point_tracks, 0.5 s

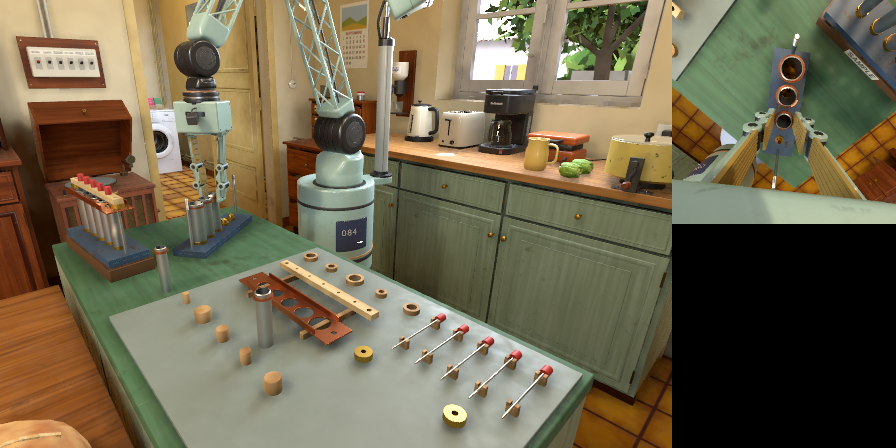R -340 -87 1097, 0 94 34, -98 -6 19, 36. Base. Camera 426, 0 -94 -34
0: (206.2, 147.1, 1.057)
1: (220.7, 191.6, 1.092)
2: (201.8, 190.6, 1.102)
base: (0.000, 0.000, 0.000)

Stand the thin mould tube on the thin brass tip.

0: (205.6, 141.3, 1.051)
1: (222.7, 186.3, 1.085)
2: (198.6, 185.1, 1.099)
